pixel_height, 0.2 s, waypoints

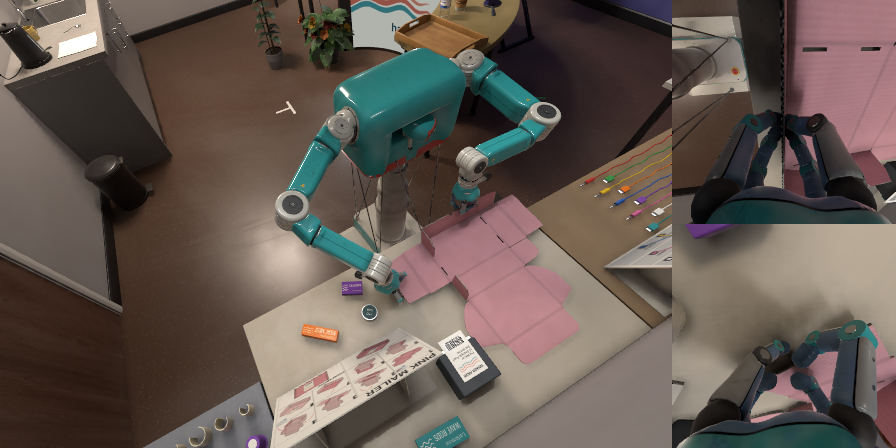R 72 1023 430, 23 96 12, 85 -26 46, 6, tips 0 0 123, 19 0 91, 0 19 91, -20 0 91. L 338 941 674, 5 99 -11, 96 -8 -28, 1, tips 0 6 122, 8 0 122, 0 -8 122, -7 0 123. Base. Camera 1035, -9 82 56, 99 11 0

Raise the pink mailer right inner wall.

R398283012500500500501t500500500i500500500m500500500r500500500 L461209087500500500499t500479484i468500473m500530475r533500470 B500500500
